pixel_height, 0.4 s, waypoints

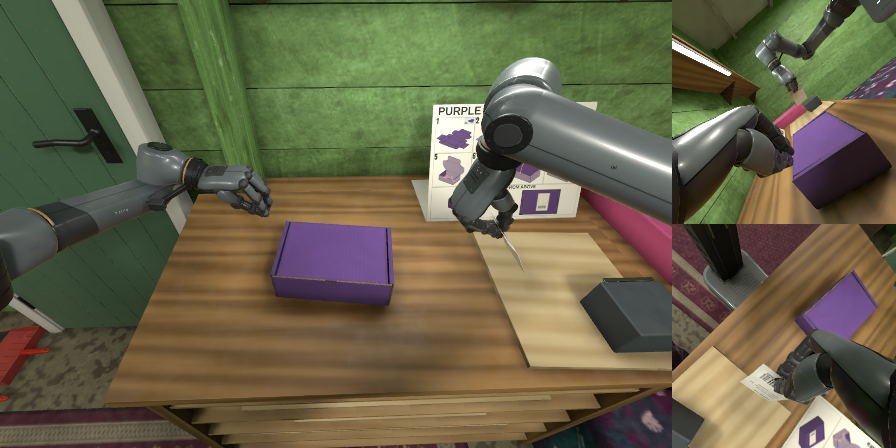R 271 359 350, 65 76 8, -75 65 -6, 0, tips 17 38 124, 24 50 125, 6 50 124, -14 43 57. L -160 434 477, 57 82 -4, -82 57 7, 0, tips 16 -41 123, 24 -52 125, 6 -51 124, -13 -41 61. Base. Head 0 45. Camera 581, 0 71 71, 100 0 0

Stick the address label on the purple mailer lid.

R431221218501436496501t502514494i500493498m500495498r500500500 L261209146t500497499i500502500m500501500r500500500 B500500500
